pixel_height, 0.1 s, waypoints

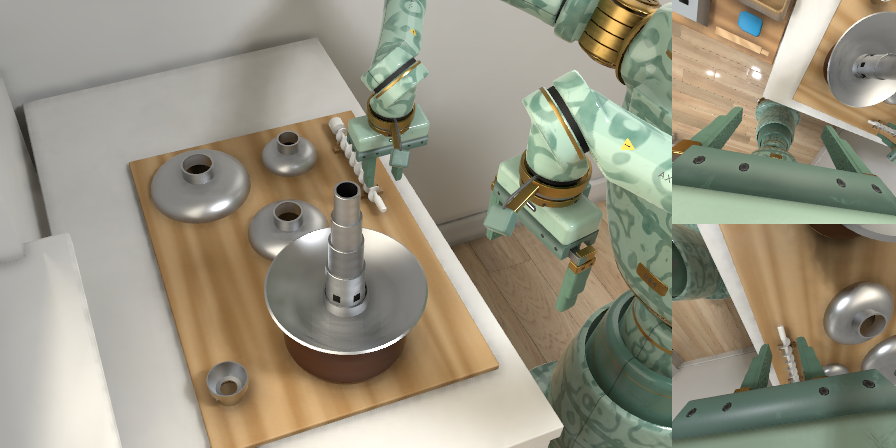R 77 927 957, -3 99 10, -94 1 -34, 36. L 220 731 615, 0 100 0, -52 0 86, 110. Base. Camera 1045, 0 74 68, 100 0 0

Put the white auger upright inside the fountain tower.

R383179095500500500500 L529262314 B500500500
